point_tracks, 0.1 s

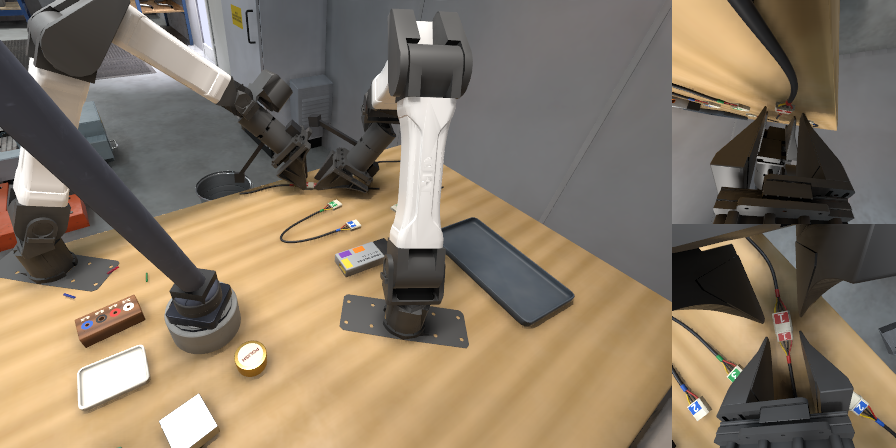R -41 -102 806, -58 63 52, -3 -65 76, 39. L -80 -103 806, 70 54 46, -1 -64 77, 44. Camera 464, 6 -76 -64
0: (348.0, 141.9, 0.744)
1: (317.4, 187.0, 0.784)
2: (317.8, 173.0, 0.829)
10: (260.5, 146.8, 0.751)
11: (302.1, 172.3, 0.831)
12: (300.4, 186.9, 0.782)

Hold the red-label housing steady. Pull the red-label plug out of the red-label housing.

0: (347.7, 143.3, 0.746)
1: (317.2, 188.2, 0.786)
2: (317.6, 174.2, 0.831)
10: (260.8, 148.0, 0.753)
11: (302.3, 173.4, 0.833)
12: (300.6, 188.0, 0.784)
